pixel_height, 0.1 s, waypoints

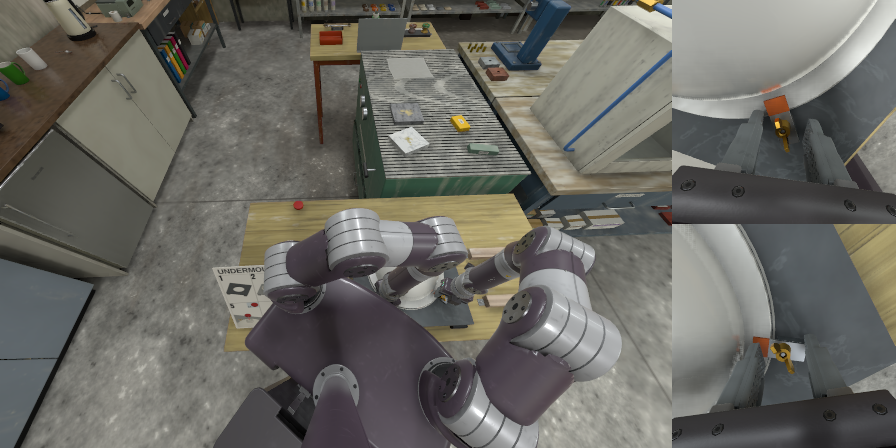R 411 879 184, 0 100 1, 91 1 -41, 43. L 174 879 173, 0 100 0, 33 0 -94, 43. Base. Head 34 60. Camera 955, 0 87 50, 100 0 0

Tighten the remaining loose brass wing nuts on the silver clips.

R443295076500500500500 L381298077500500500500 B500500500 E495499
